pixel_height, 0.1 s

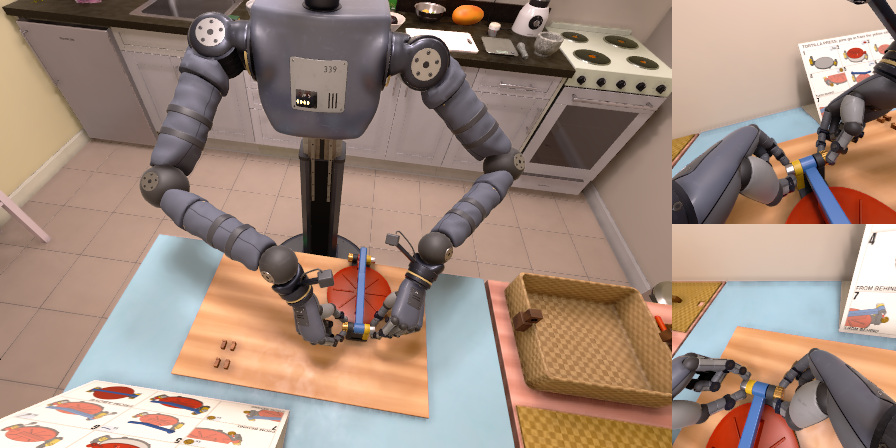R 52 696 279, 67 69 26, -9 43 -90, 5, tips 15 33 123, 16 62 124, 7 44 63, -10 42 56, -22 42 51. L 125 696 275, -52 84 -17, 9 25 96, 6, tips 16 -31 124, 16 -61 125, 7 -45 63, -10 -43 56, -22 -42 51. Camera 770, 4 77 63, 100 -5 0

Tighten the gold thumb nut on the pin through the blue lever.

R342326071511500499495t506536481i507465481m500500500r500500500l500500500 L374328073500500500494t501483495i502515495m500500501r499500500l501501501
